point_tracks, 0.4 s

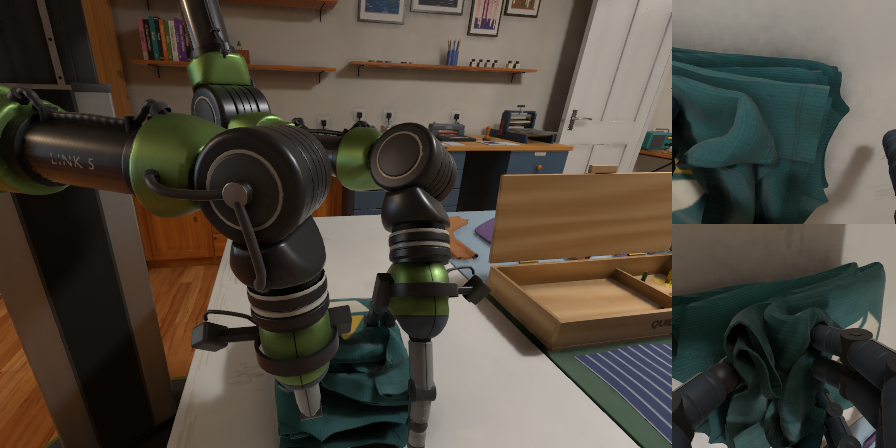R -33 152 374, 0 56 83, -18 -82 55, 34, tips 0 -26 146, 12 25 147, -12 25 147. L 66 172 383, -12 90 42, 15 43 -89, 126, tips 0 75 145, 12 -74 146, -12 -74 147. Base. Camera 362, 3 -93 -37
0: (295.0, 326.2, 0.274)
1: (308.7, 384.0, 0.359)
2: (302.6, 334.0, 0.389)
3: (0.000, -0.026, 0.146)
4: (0.012, 0.025, 0.147)
5: (-0.012, 0.025, 0.147)
10: (415.3, 286.6, 0.333)
11: (415.2, 434.9, 0.318)
12: (376.0, 326.6, 0.448)
13: (0.000, 0.075, 0.145)
14: (0.012, -0.074, 0.146)
15: (-0.012, -0.074, 0.147)
base: (0.000, 0.000, 0.000)

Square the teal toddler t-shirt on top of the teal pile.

0: (295.8, 321.0, 0.276)
1: (309.2, 387.8, 0.356)
2: (301.5, 327.1, 0.393)
3: (0.000, -0.032, 0.146)
4: (0.012, 0.031, 0.147)
5: (-0.012, 0.031, 0.147)
10: (415.4, 287.0, 0.333)
11: (415.3, 435.4, 0.318)
12: (376.1, 327.3, 0.448)
14: (0.012, -0.073, 0.147)
15: (-0.012, -0.074, 0.146)
base: (0.000, 0.000, -0.001)
